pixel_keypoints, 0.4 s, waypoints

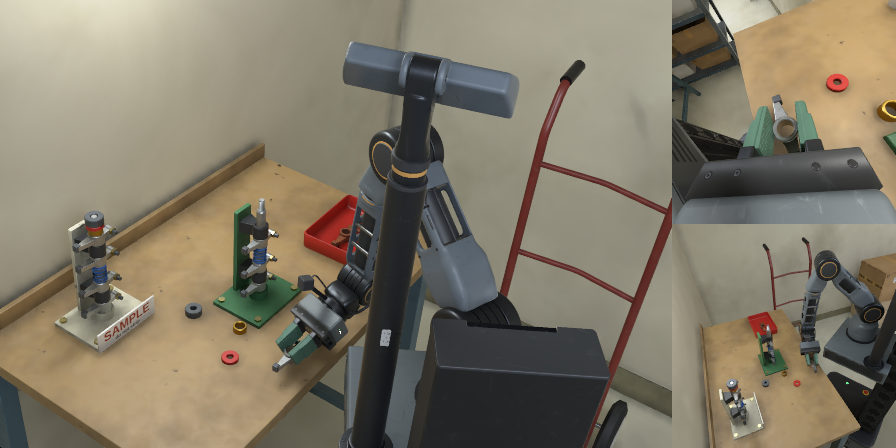R -85 235 1620, -71 65 -27, -66 -48 58, 29. Base. Camera 1202, 8 -80 -59

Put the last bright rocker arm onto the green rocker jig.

R490510487448577492441569482 B500500500
